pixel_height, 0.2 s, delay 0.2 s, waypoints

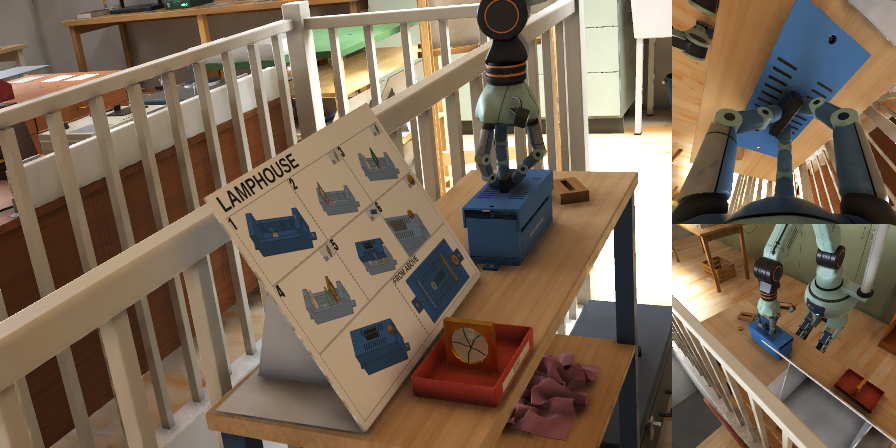R 216 413 1316, -4 100 2, -89 -4 45, 24, tips 0 -11 142, 20 13 147, -21 13 147. Base. Camera 521, -4 33 94, 99 13 0

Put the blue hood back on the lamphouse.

R508179103500500500486t500511494i495489496m505489496 B500500500
